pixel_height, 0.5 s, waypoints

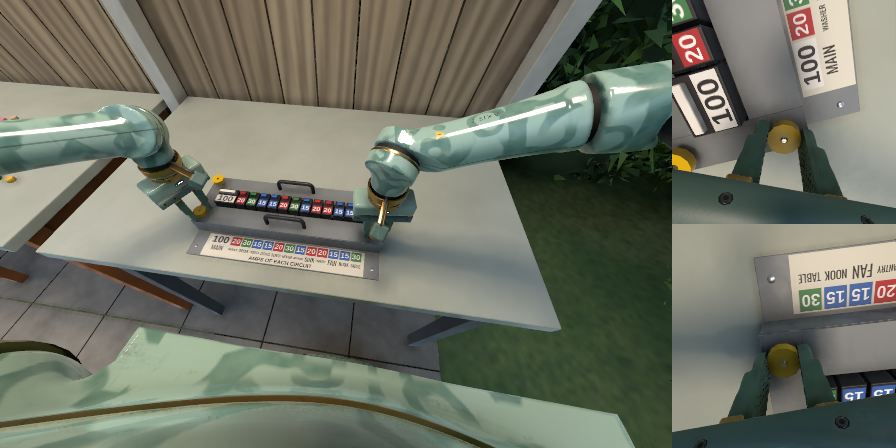R 88 430 266, 0 100 1, -100 0 3, 27. L -328 429 326, 0 100 -1, -60 -1 -80, 29. Base. Head 9 56. Camera 490, 0 83 55, 100 0 0

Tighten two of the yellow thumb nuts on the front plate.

R374231060500605501494 L198209061500605499492 B500500500 E499500
